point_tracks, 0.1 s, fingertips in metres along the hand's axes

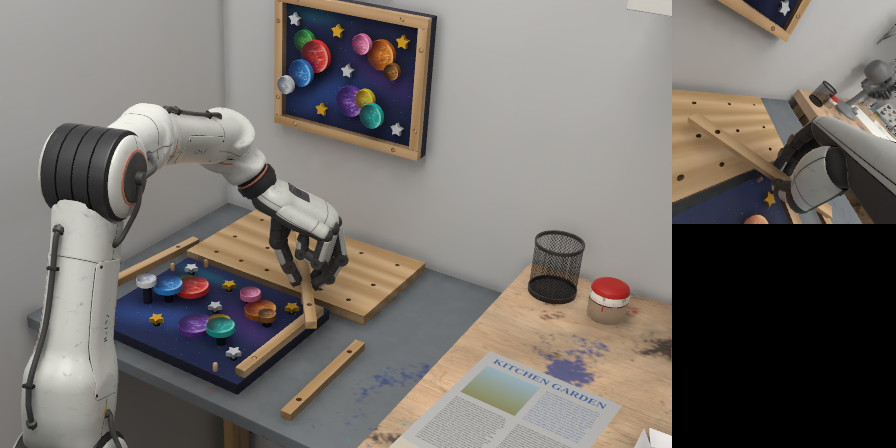R -52 89 1570, -3 90 44, 99 -2 10, 13, tips 22 51 176, 33 85 177, 9 85 178, -14 60 80, -31 60 73. Base. Camera 886, 3 -89 -46
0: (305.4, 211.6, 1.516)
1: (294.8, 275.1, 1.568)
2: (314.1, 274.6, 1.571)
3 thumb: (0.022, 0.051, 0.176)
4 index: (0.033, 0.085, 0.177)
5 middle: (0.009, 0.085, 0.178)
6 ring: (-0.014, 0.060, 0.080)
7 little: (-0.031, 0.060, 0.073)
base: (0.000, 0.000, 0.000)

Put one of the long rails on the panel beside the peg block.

0: (293.6, 206.6, 1.531)
1: (287.3, 269.8, 1.582)
2: (298.6, 268.6, 1.587)
3 thumb: (0.023, 0.064, 0.171)
4 index: (0.032, 0.078, 0.175)
5 middle: (0.009, 0.078, 0.175)
6 ring: (-0.015, 0.061, 0.079)
